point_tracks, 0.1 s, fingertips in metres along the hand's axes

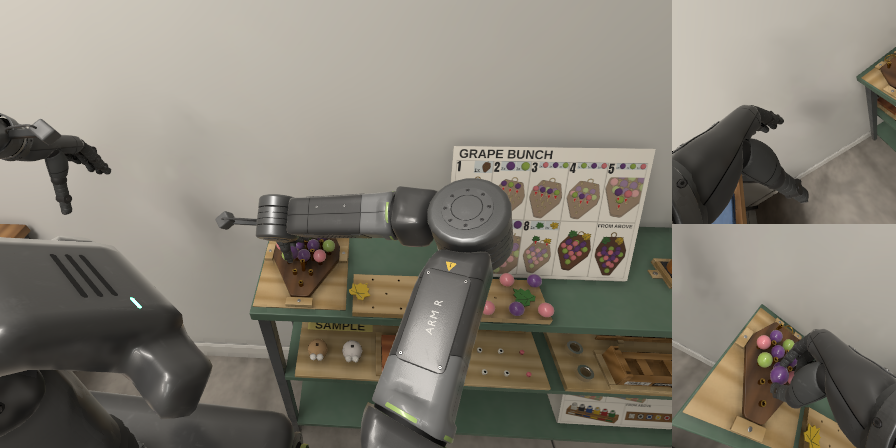R -99 58 825, 2 72 69, 7 -69 72, 14, tips 15 27 125, 15 68 126, 7 44 67, -10 41 59, -22 40 54. L -469 -69 697, 3 72 69, -11 69 -71, 96, tips 15 12 123, 21 -106 124, 4 -106 125, -13 -107 122, -28 -104 102. Base. Camera 714, -2 -72 -70
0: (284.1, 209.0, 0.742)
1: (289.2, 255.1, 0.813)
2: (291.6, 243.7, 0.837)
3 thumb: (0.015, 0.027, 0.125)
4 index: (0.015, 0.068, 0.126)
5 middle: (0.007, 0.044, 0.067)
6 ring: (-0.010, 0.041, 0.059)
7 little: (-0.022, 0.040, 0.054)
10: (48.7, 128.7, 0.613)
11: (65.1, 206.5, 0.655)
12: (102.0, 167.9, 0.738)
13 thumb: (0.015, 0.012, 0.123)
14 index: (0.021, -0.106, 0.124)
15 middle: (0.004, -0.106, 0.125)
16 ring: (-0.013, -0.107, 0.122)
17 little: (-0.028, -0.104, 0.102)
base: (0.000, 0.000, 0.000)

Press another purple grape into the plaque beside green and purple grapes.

0: (284.3, 209.0, 0.742)
1: (289.8, 252.8, 0.818)
2: (291.2, 245.9, 0.832)
3 thumb: (0.015, 0.033, 0.124)
4 index: (0.016, 0.062, 0.125)
6 ring: (-0.010, 0.041, 0.060)
7 little: (-0.021, 0.040, 0.054)
10: (48.7, 128.8, 0.613)
11: (65.1, 206.6, 0.656)
12: (102.0, 167.9, 0.738)
